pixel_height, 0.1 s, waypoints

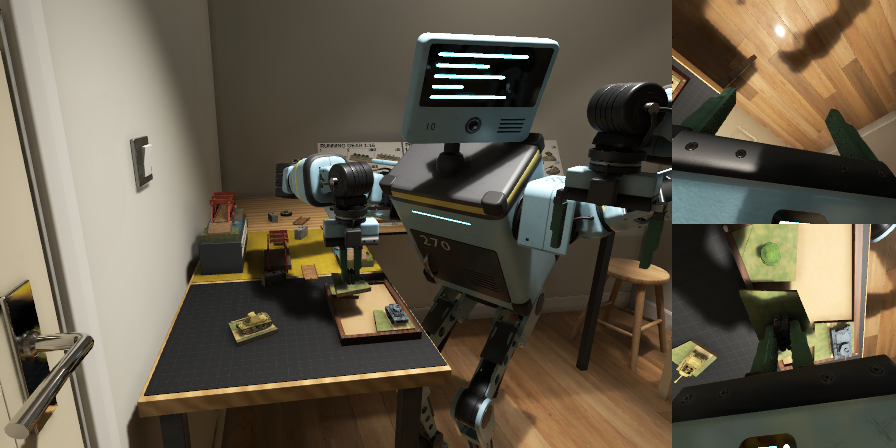R 32 352 814, 1 100 0, 99 -1 12, 15. L 404 212 592, 0 100 0, 69 0 -73, 110. Base. Camera 442, 0 28 96, 100 0 0

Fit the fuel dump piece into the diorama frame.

R351289056500496500492 L597248230 B500500500
